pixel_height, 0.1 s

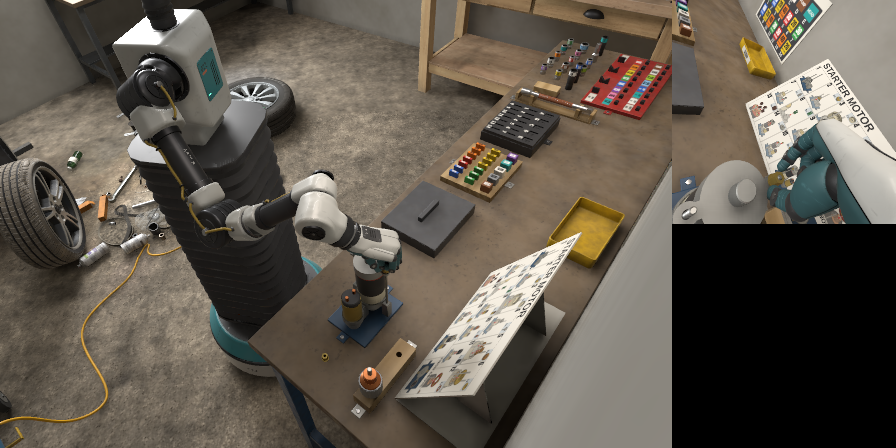R 33 767 579, 13 99 -3, 99 -12 7, 9, tips 15 30 125, 16 64 126, 6 44 68, -10 41 60, -22 40 55. Base. Camera 970, -7 73 68, 100 10 0

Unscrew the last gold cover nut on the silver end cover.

R385265203503552500499t499500500i500500500m500500504r500498504l500500502 B500500500
